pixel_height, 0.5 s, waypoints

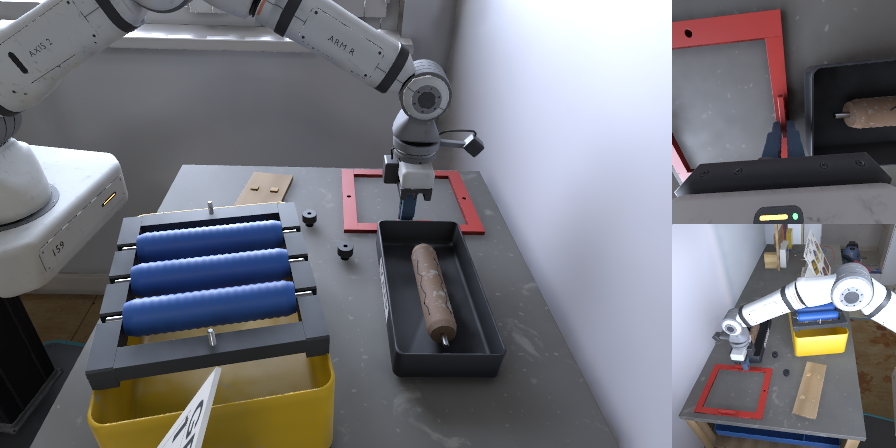R 129 458 662, -1 100 0, 1 0 -100, 7. Camera 482, 1 58 82, 100 -3 0

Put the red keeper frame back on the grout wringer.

R404134183500508500493
